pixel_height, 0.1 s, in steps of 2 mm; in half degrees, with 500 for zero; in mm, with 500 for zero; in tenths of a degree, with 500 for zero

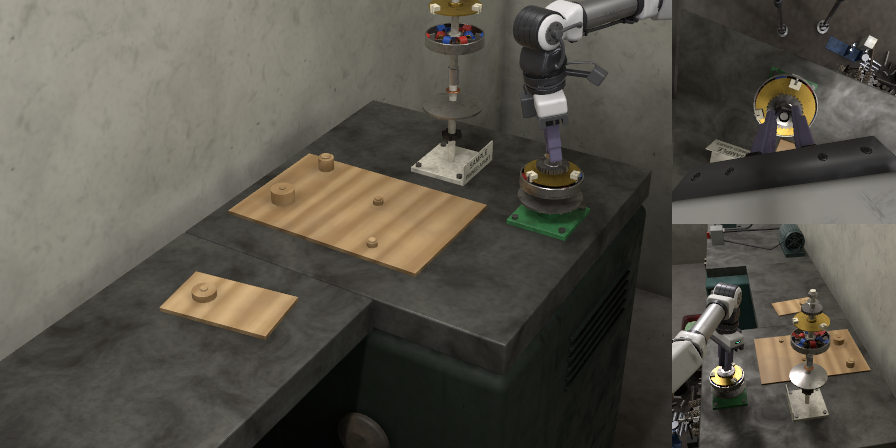R 343 860 1616, 18 98 1, 0 1 -100, 21. Base. Camera 1856, -2 52 85, 100 3 0

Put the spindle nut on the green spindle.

R553150497500500500496 B500500500
